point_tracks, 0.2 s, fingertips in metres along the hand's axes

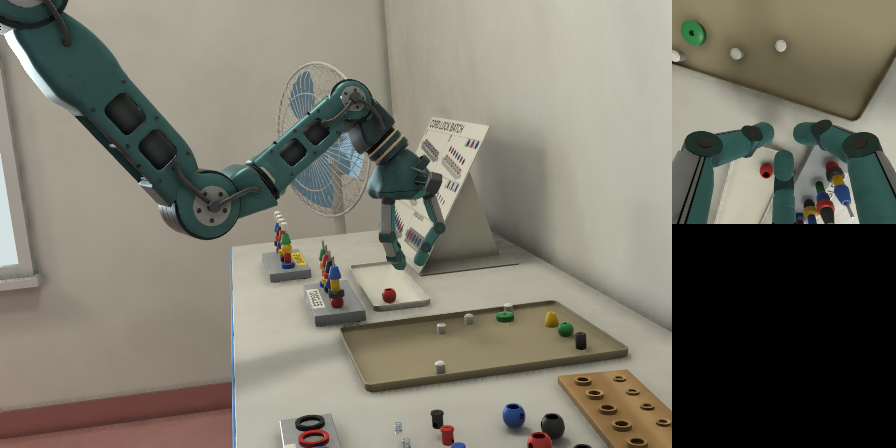R 105 50 1219, 9 98 17, -99 7 7, 21, tips 0 -19 152, 16 9 152, -16 9 153. Base. Camera 1163, -9 -98 -18
0: (399.3, 177.0, 1.198)
1: (418.6, 255.2, 1.217)
2: (391.5, 257.1, 1.220)
3 thumb: (0.000, -0.019, 0.152)
4 index: (0.016, 0.009, 0.152)
5 middle: (-0.016, 0.009, 0.153)
base: (0.000, 0.000, 0.000)

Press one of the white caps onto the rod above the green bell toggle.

0: (428.3, 191.2, 1.183)
1: (447.9, 270.2, 1.201)
2: (420.6, 271.8, 1.207)
5 middle: (-0.016, 0.009, 0.152)
